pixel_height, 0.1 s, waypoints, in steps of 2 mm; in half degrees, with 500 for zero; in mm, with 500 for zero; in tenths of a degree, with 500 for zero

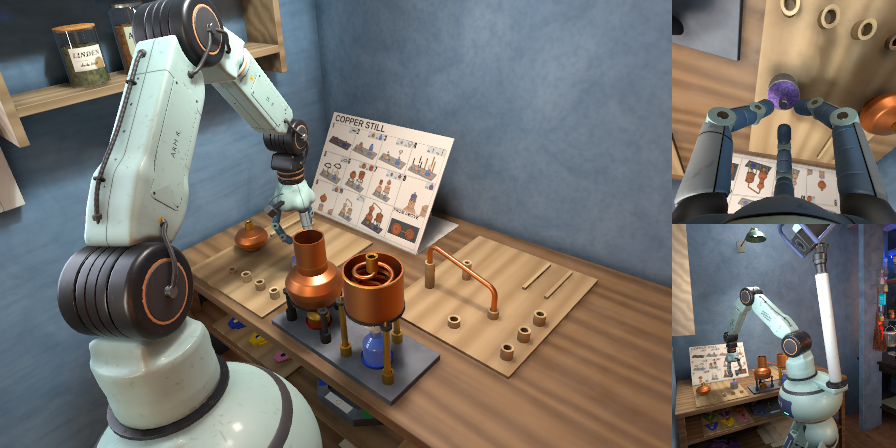R -134 587 988, -1 100 -1, -51 0 86, 28, tips 0 -22 146, 19 11 146, -19 11 146. Base. Camera 1472, -4 49 87, 100 8 0

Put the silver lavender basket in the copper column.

R299239439500501500501t500500500i500500500m499501500 B500500500
